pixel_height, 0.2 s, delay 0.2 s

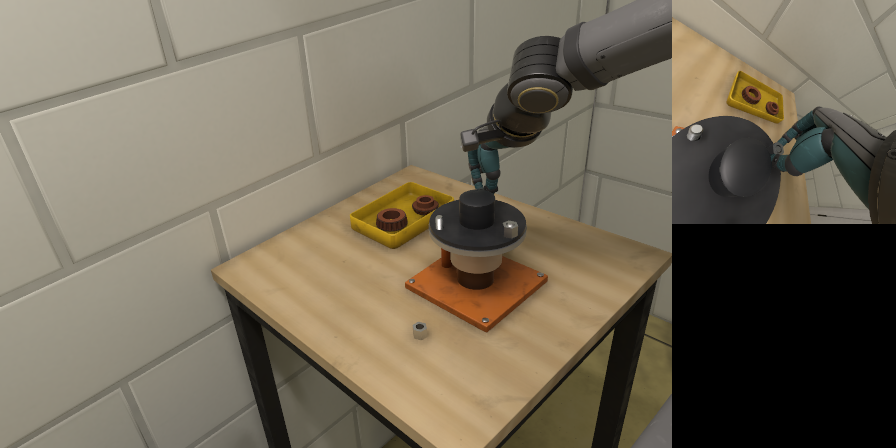R 165 375 677, -1 100 0, -18 0 98, 5, tips 11 27 104, 13 53 105, 5 37 53. Base. Camera 504, -6 51 86, 99 12 0

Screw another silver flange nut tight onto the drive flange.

R482189129500442500505t500496500i500505500m500499501 B500500500
